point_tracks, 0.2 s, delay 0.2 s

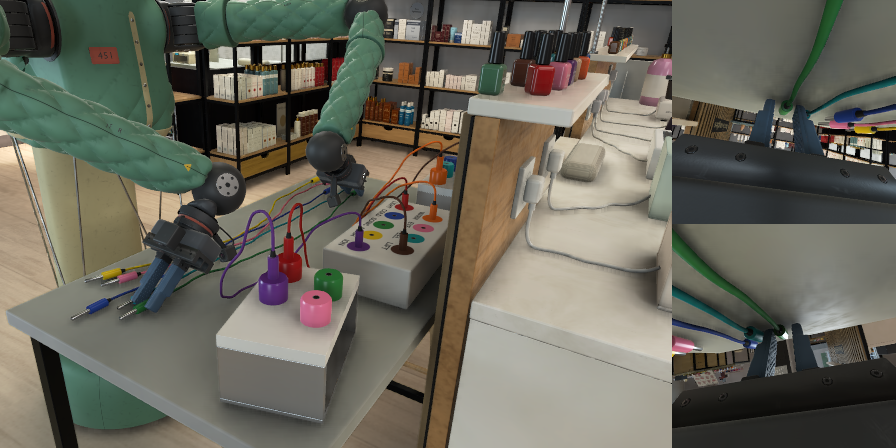R -283 114 755, -43 83 -36, 85 24 -47, 20. L 46 -86 1263, 32 33 89, -89 -21 40, 24. Camera 425, 4 -92 -39
0: (189.6, 232.3, 0.798)
1: (137.8, 294.7, 0.764)
2: (155.9, 303.0, 0.745)
10: (338.4, 168.4, 1.157)
11: (345.4, 187.4, 1.272)
12: (361.2, 190.5, 1.255)

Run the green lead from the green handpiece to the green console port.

0: (189.8, 232.6, 0.798)
1: (142.4, 297.1, 0.760)
2: (151.5, 301.3, 0.750)
10: (338.1, 168.6, 1.157)
11: (349.7, 188.4, 1.268)
12: (356.9, 189.9, 1.259)
